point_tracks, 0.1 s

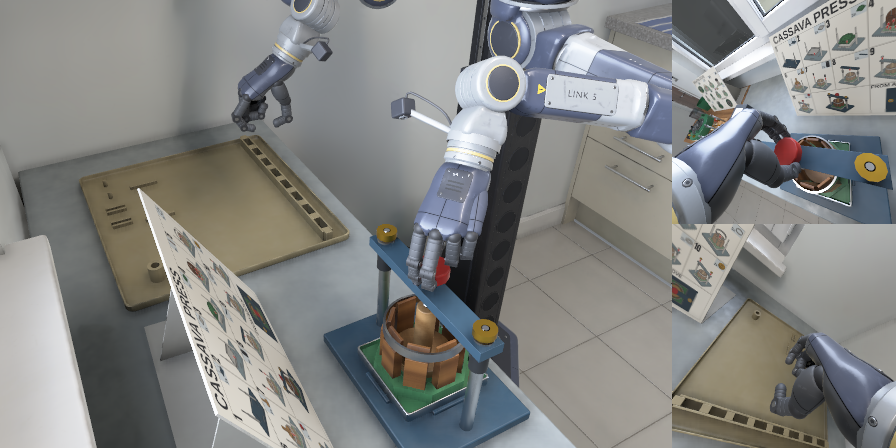R -134 -176 1129, 0 81 59, -92 23 -31, 20, tips 16 23 106, 17 71 108, 6 43 74, -10 41 66, -21 39 60. L 124 55 779, 0 81 59, 45 -52 72, 39, tips 19 -19 124, 24 -74 125, 5 -73 125, -10 -43 56, -22 -42 51. Base. Camera 725, -1 -81 -59
0: (258.7, 68.2, 1.059)
1: (273.7, 127.5, 1.136)
2: (253.5, 131.3, 1.123)
3: (0.016, 0.023, 0.106)
4: (0.017, 0.071, 0.108)
5: (0.006, 0.043, 0.074)
6: (-0.010, 0.041, 0.066)
7: (-0.021, 0.039, 0.060)
10: (440.0, 187.1, 0.709)
11: (437.8, 252.5, 0.801)
12: (422.7, 278.6, 0.758)
13: (0.019, -0.019, 0.124)
14: (0.024, -0.074, 0.125)
15: (0.005, -0.073, 0.125)
16: (-0.010, -0.043, 0.056)
17: (-0.022, -0.042, 0.051)
base: (0.000, 0.000, 0.000)

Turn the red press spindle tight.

0: (258.8, 68.2, 1.059)
1: (273.9, 127.5, 1.135)
2: (253.5, 131.4, 1.123)
3: (0.016, 0.023, 0.107)
6: (-0.010, 0.041, 0.065)
7: (-0.022, 0.039, 0.059)
10: (440.3, 187.4, 0.708)
11: (438.4, 252.3, 0.801)
12: (422.6, 278.9, 0.757)
13: (0.019, -0.018, 0.124)
14: (0.024, -0.075, 0.125)
15: (0.005, -0.075, 0.125)
17: (-0.021, -0.041, 0.052)
